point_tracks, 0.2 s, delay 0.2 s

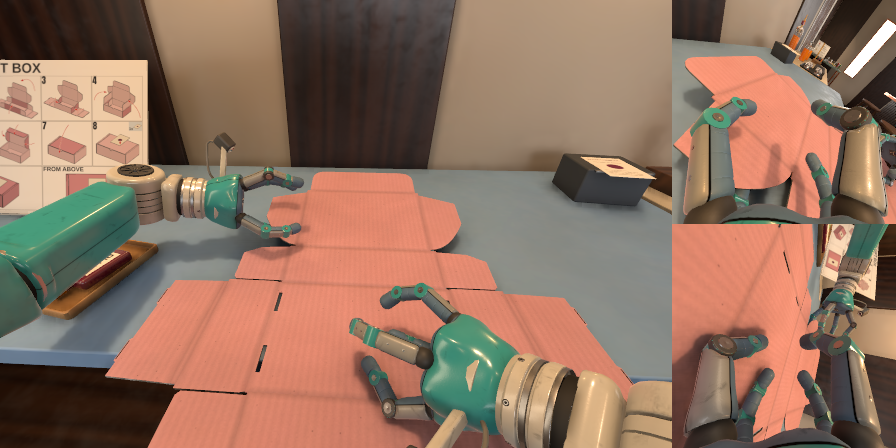R 47 114 302, -62 -4 79, 34 -92 21, 49, tips 0 -31 121, 31 0 122, 0 31 122, -25 0 120. L -71 -30 465, 96 6 27, 24 -67 -70, 82, tips 0 46 123, 46 0 123, 0 -49 123, -46 0 123. Base. Head 2 31. Camera 1127, 0 -85 -52
0: (503.1, 388.9, 0.207)
1: (369.3, 366.0, 0.294)
2: (389.5, 299.8, 0.309)
3: (0.000, -0.031, 0.121)
4: (0.031, 0.000, 0.122)
5: (0.000, 0.031, 0.122)
6: (-0.025, 0.000, 0.120)
10: (210.3, 198.4, 0.432)
11: (295.4, 180.0, 0.429)
12: (286.9, 225.5, 0.501)
13: (0.000, 0.046, 0.123)
14: (0.046, 0.000, 0.123)
15: (0.000, -0.049, 0.123)
16: (-0.046, 0.000, 0.123)
base: (0.000, 0.000, 0.000)
head: (0.026, 0.549)

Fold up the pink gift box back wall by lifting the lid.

0: (498.6, 396.4, 0.212)
1: (365.5, 380.1, 0.297)
2: (390.2, 299.9, 0.316)
3: (0.000, -0.039, 0.123)
4: (0.038, 0.000, 0.123)
5: (0.000, 0.038, 0.123)
6: (-0.038, 0.000, 0.123)
10: (207.1, 195.6, 0.419)
11: (293.3, 181.4, 0.414)
12: (288.1, 218.0, 0.480)
13: (0.000, 0.042, 0.123)
14: (0.042, 0.000, 0.123)
15: (0.000, -0.048, 0.123)
16: (-0.042, 0.000, 0.123)
head: (0.029, 0.547)
